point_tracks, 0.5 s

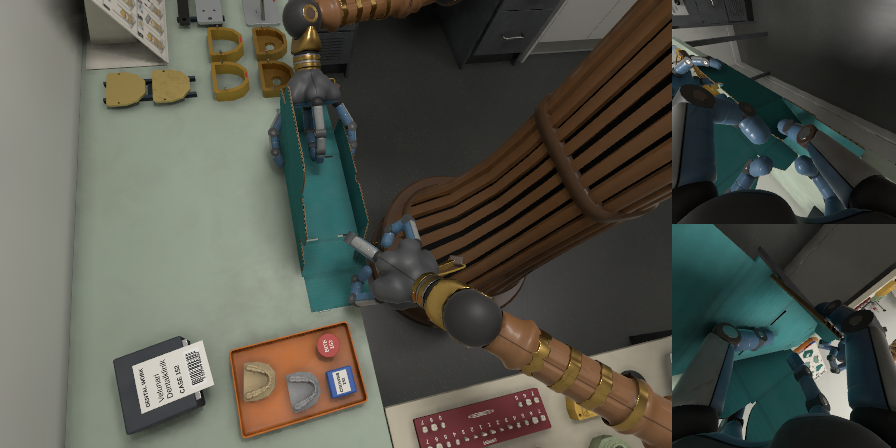R -42 -158 876, 10 96 25, 24 22 -95, 34, tips 0 -33 179, 75 -7 184, 0 20 179, -85 0 180. L 61 54 789, -48 -29 83, 67 49 56, 15, tips 0 1 179, 35 0 132, 0 -34 132, -34 0 132. Base. Camera 1624, 12 -39 -91
0: (310.2, 98.6, 0.845)
1: (314.2, 153.1, 0.901)
2: (318.8, 154.3, 0.850)
3: (0.000, -0.033, 0.179)
4: (0.075, -0.007, 0.184)
5: (0.000, 0.020, 0.179)
6: (-0.085, 0.000, 0.180)
10: (401.2, 272.6, 0.689)
11: (370.2, 253.4, 0.799)
12: (359.3, 245.6, 0.779)
13: (0.000, 0.001, 0.179)
14: (0.035, 0.000, 0.132)
15: (0.000, -0.034, 0.132)
16: (-0.034, 0.000, 0.132)
base: (0.000, 0.000, 0.000)

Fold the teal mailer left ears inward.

0: (309.9, 100.2, 0.855)
1: (314.4, 154.3, 0.906)
2: (318.4, 154.9, 0.857)
3: (0.000, -0.031, 0.180)
4: (0.073, -0.006, 0.184)
5: (0.000, 0.020, 0.180)
6: (-0.085, 0.000, 0.178)
10: (363.1, 250.1, 0.691)
11: (343.9, 231.2, 0.804)
12: (337.3, 218.3, 0.787)
13: (0.000, -0.001, 0.178)
